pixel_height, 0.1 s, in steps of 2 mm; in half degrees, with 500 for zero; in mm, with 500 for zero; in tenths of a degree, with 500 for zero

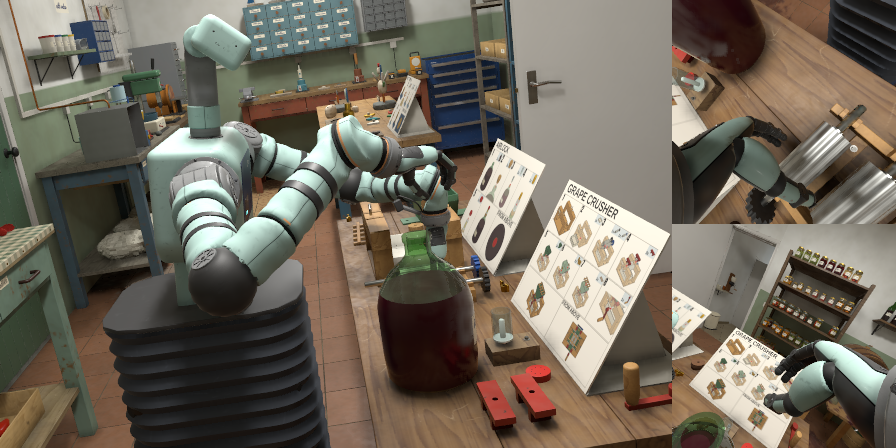R 125 287 1138, 29 86 42, 92 -37 12, 26, tips 13 20 105, 20 59 105, 5 58 106. L 142 560 1497, -3 79 61, -5 -61 79, 72, tips 13 3 105, 20 -81 106, 6 -81 106. Base. Camera 1409, -4 27 96, 99 15 0

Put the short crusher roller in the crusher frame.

R434187561500500500500t500500500 L433273413500500500499t500500500i500500500m500500500 B500500500
